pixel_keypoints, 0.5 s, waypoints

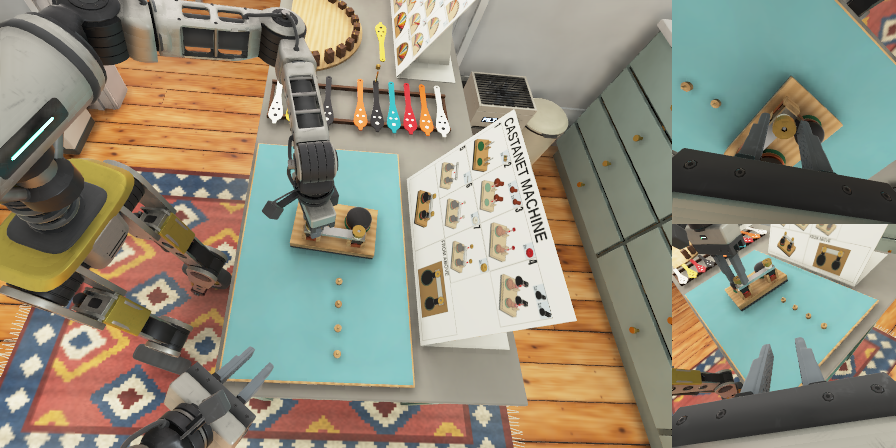R -125 219 547, 44 -29 85, 79 56 -23, 29. L -50 0 734, -9 47 88, -36 -84 41, 36. Base. Camera 745, 8 -47 -88

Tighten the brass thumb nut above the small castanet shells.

R360794502409691501432722500 L477451500462497482489499518 B500500500
